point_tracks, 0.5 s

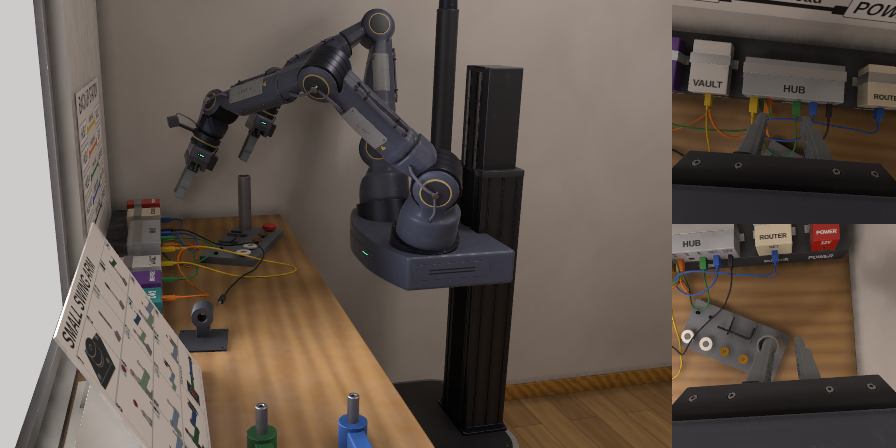R -251 -186 1898, -43 89 13, -26 -26 93, 25. L -371 -78 1656, -47 88 13, -24 -27 93, 40. Base. Camera 548, 1 -96 -27
0: (261.3, 114.8, 1.883)
1: (244.1, 156.4, 1.878)
2: (241.8, 153.6, 1.919)
10: (201.3, 145.2, 1.641)
11: (178.6, 187.4, 1.684)
12: (179.4, 193.0, 1.628)
base: (0.000, 0.000, 0.000)

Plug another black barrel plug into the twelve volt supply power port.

0: (256.0, 112.1, 1.757)
1: (241.9, 157.5, 1.740)
2: (234.3, 154.8, 1.777)
10: (222.3, 142.0, 1.529)
11: (198.1, 187.5, 1.572)
12: (199.7, 193.5, 1.516)
